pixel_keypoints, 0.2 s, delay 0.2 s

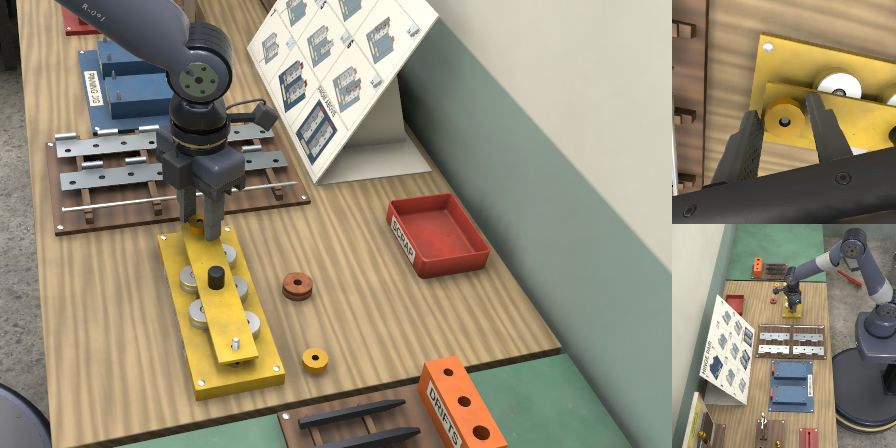R -171 -4 1016, -11 77 63, 73 49 -47, 37. Base. Camera 719, 10 -77 -64

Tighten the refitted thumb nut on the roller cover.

R364376500359488491369500508
